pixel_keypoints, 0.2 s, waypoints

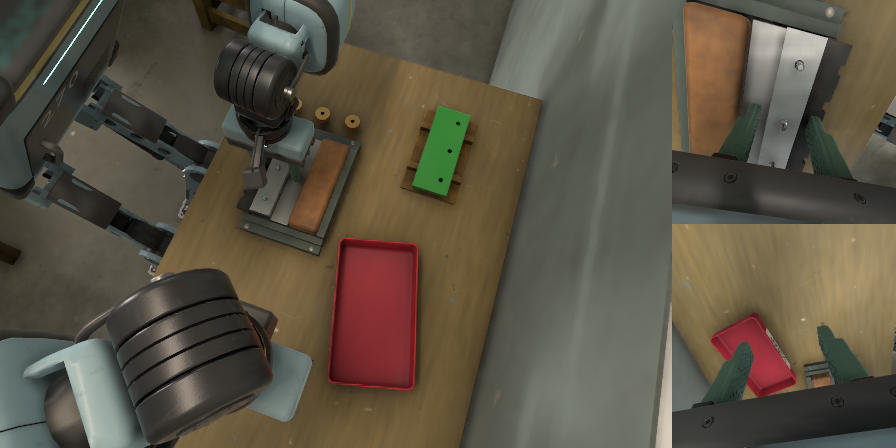R -77 141 441, 0 34 94, -94 -31 12, 66. L -88 -88 696, 0 34 94, -94 -31 11, 47. Base. Camera 663, 0 -34 -94

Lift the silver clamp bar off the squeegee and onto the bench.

R392704500 L432349500433408497451417503 B500500500
